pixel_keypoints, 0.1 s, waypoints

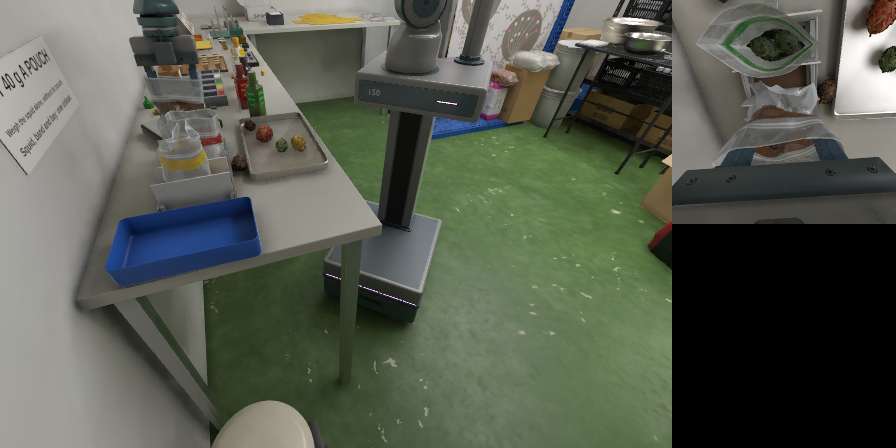R -335 -264 659, 0 82 58, 94 -19 27, 62. Base. Camera 1236, 0 -75 -66

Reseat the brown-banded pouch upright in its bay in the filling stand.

R327219499322319499367314501 B500500500
